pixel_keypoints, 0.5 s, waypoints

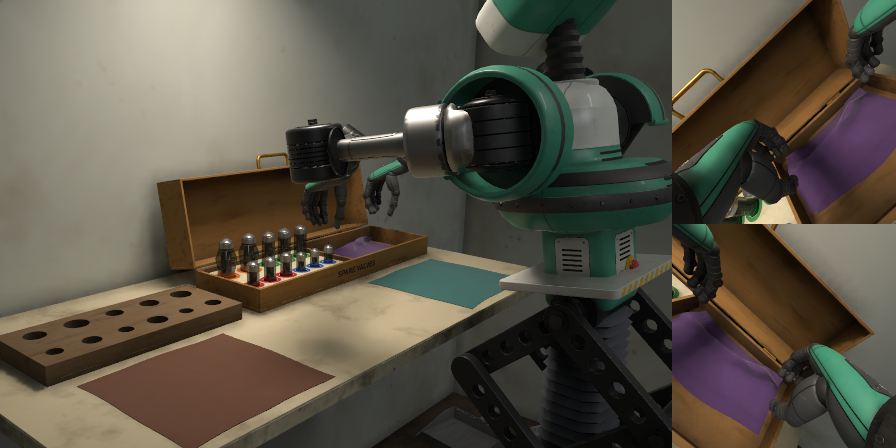R 115 -36 1684, -3 98 20, -87 -13 48, 35, tips 15 22 124, 21 71 125, 4 71 126, -13 72 121, -28 74 109. L -14 -7 1531, 1 97 25, 64 19 -75, 35, tips 15 -22 124, 21 -71 125, 4 -72 125, -13 -72 122, -28 -74 110. Base. Camera 1209, 2 -98 -21

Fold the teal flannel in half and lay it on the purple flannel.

R547407499552478500536475498t500500500i500500500m500500500r500501500l500500500 L493417499500496501488490497t500500500i500500500m500500500r500500500l500500500 B498501500
